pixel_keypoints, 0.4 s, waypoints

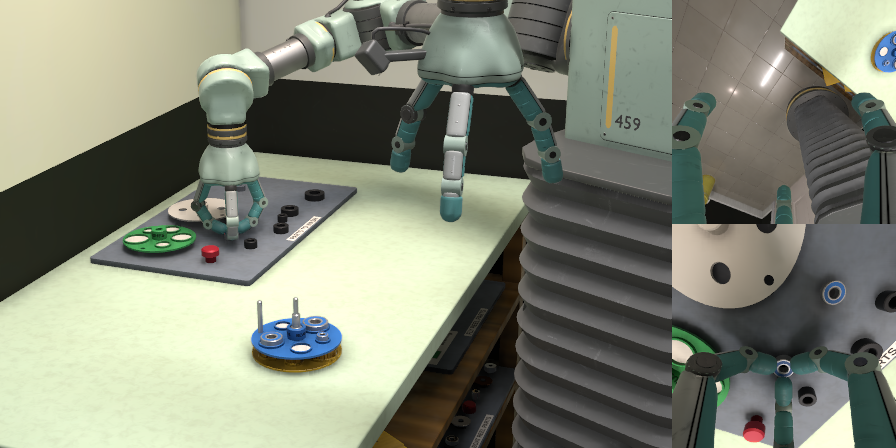R -163 17 1746, 1 94 34, 93 12 -35, 17, tips 0 -17 132, 14 8 133, -14 8 133. L 119 -43 1009, 1 94 34, -70 -24 68, 142, tips 0 82 147, 71 -41 147, -71 -41 147. Base. Camera 1430, -1 -94 -34

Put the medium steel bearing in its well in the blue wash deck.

R399398464396510464409513467t500504497i494497496m507497495 L633232500 B500500500
